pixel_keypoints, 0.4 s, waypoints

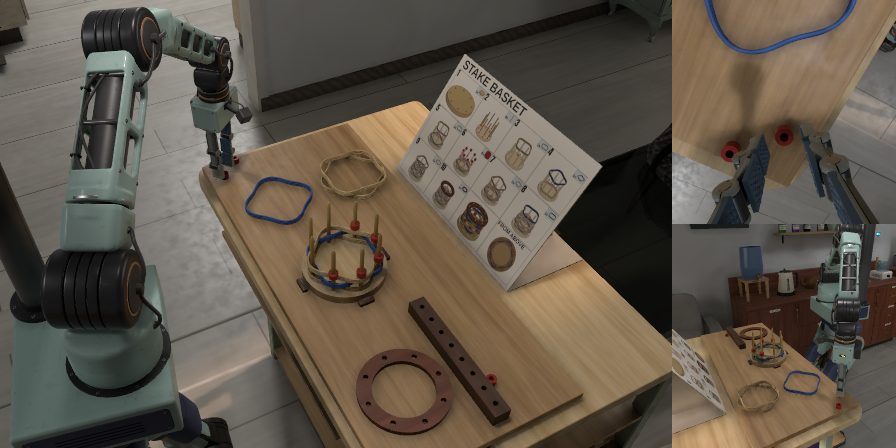R -252 -135 1541, -2 71 70, -36 65 -67, 34. Base. Camera 1874, 0 -71 -70

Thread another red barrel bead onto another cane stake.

R382352508393407507382427507
